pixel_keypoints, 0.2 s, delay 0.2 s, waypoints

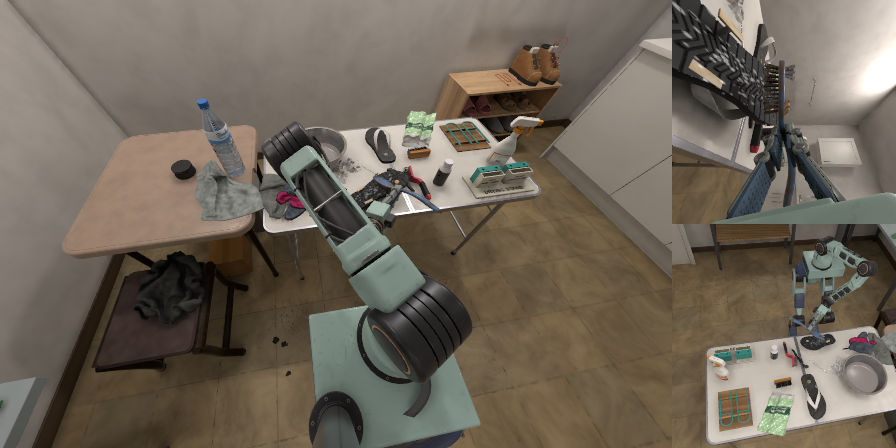R 224 -119 821, 54 -66 52, -16 -69 -71, 9. Base. Camera 729, 0 -56 -83

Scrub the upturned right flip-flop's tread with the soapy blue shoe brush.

R558478536571450524572444534 B500500500
